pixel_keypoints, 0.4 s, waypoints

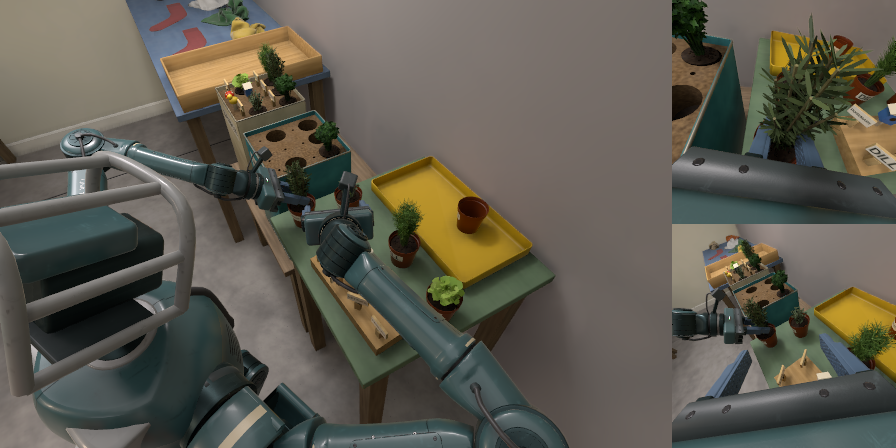R -1 -28 735, -6 -32 95, 99 -10 3, 95. L -85 -71 967, 83 14 55, 30 71 -64, 28. Base. Camera 770, -5 -66 -75

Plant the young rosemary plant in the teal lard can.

R503508501469481501528474501 L421430472468454473464439469 B500500500
